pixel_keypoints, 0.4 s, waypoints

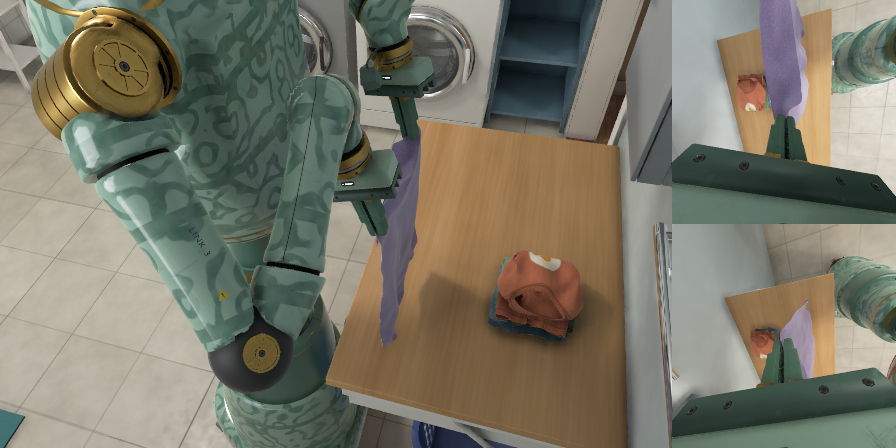R 59 2 807, 35 67 65, -89 4 44, 3. L 123 -156 943, 28 79 54, -73 -19 66, 2. Base. Camera 1790, -6 -68 -73

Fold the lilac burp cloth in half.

R512406502549498500532499503 L556257502566358504580359500 B500547501
